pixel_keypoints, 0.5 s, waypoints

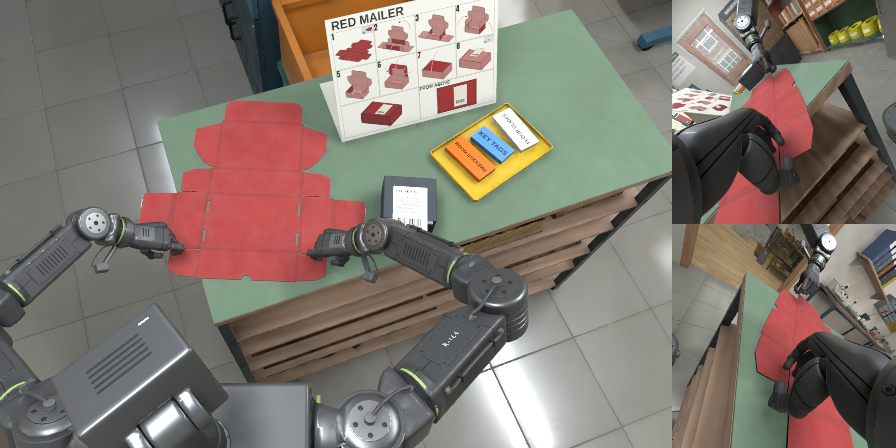R -22 84 1332, -13 42 90, -97 -24 -3, 9, tips 15 24 90, 15 54 91, 5 36 62, -8 34 56, -18 33 50. L -373 70 1330, 12 42 90, -98 18 5, 9, tips 15 -24 90, 15 -55 92, 5 -36 62, -8 -34 56, -18 -33 50. Base. Camera 1246, 2 -44 -90

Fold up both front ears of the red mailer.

R495529513495563512481557511t500499500i500500500m500500500r500500500l500500500 L308519512328552511342547509t500501500i500501500m501500500r500500500l500500500 B500500500
